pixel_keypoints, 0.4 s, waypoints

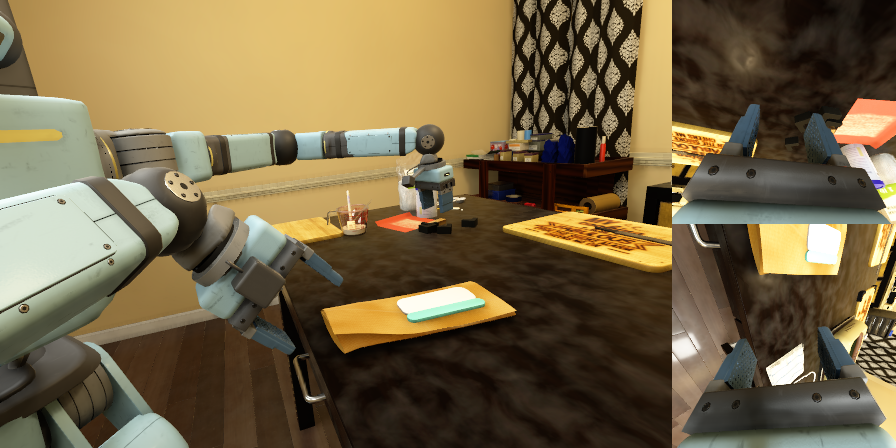R -36 89 374, 68 58 46, 59 -80 14, 76. L 270 -51 908, 21 93 30, -47 -18 86, 56. Camera 310, -10 -96 -24

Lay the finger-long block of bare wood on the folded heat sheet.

R349531255432712289499572300 L593402609589460603610463613
